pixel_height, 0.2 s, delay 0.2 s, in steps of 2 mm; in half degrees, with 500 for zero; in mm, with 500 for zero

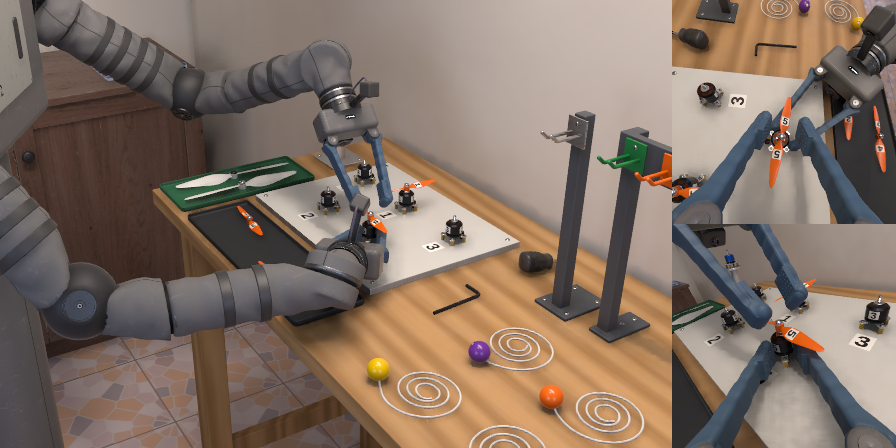R 49 669 1271, 24 22 94, 97 0 -25, 24. L 55 609 1285, 30 74 -61, -90 0 -44, 32. Camera 1520, 0 45 89, 100 1 0

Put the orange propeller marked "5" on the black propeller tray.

R368234425500500500491 L371207448500509500500
